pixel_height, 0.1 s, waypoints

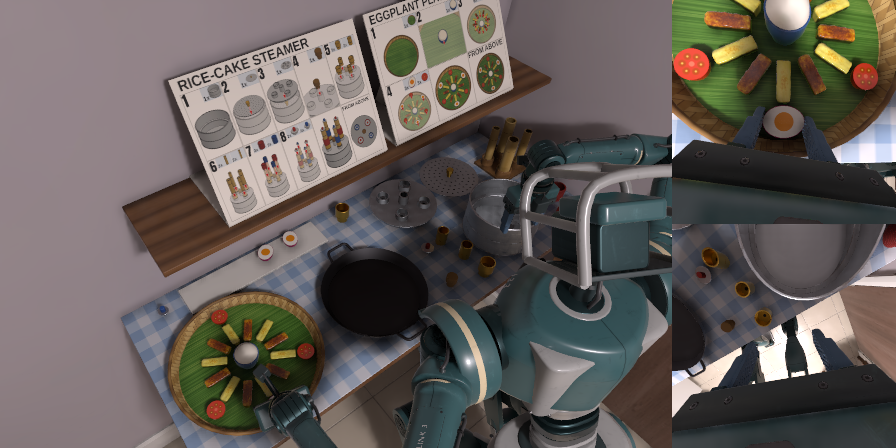R 454 903 829, 0 100 0, 95 0 32, 76. L -122 1064 446, -22 86 45, 90 0 44, 53. Base. Camera 1090, 0 74 67, 100 0 0

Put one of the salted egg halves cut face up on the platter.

R519223188500499500500 L277402024500500500497 B500500500
